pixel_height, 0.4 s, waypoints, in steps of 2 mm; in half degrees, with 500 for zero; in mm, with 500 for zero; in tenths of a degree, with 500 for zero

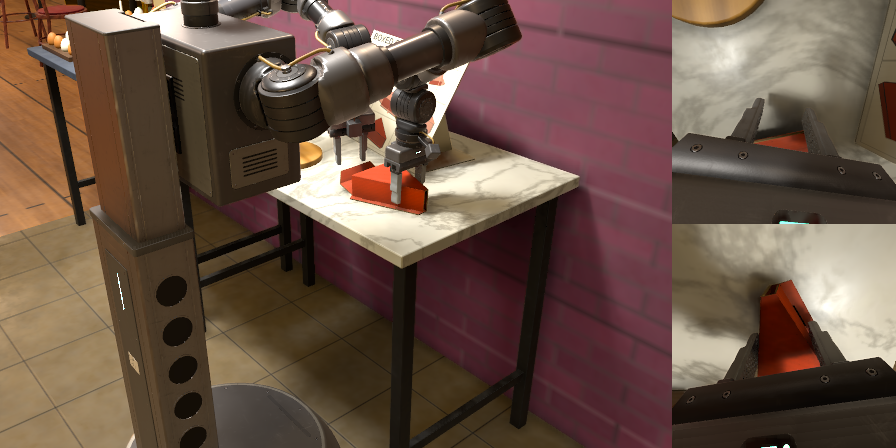R 149 671 1442, -3 100 1, -76 -1 -65, 61. L 25 649 1611, 1 99 14, 96 -4 26, 50. Base. Camera 1497, -1 46 89, 100 2 0

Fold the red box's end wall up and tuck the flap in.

R406193412501500499495 L351159422500500500500
